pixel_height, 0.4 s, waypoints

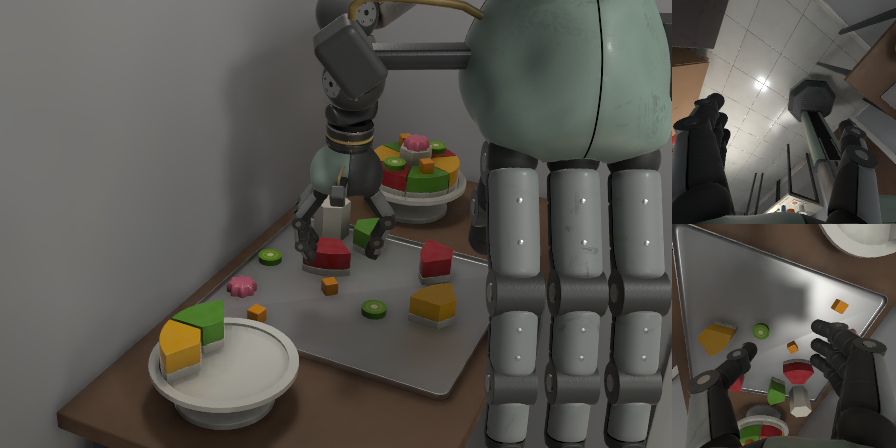R 34 614 1082, -2 100 2, -100 -2 7, 63, tips 0 -41 145, 23 39 147, 0 39 146, -23 39 146. L 92 225 347, 0 100 0, -6 0 100, 126, tips 0 76 145, 23 -74 147, 0 -74 147, -23 -74 147. Base. Camera 741, 2 47 88, 100 -4 0

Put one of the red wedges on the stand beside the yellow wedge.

R424215117498512499501t500499500i500500500m500500500r500500500 L522307515500500500500 B500500500
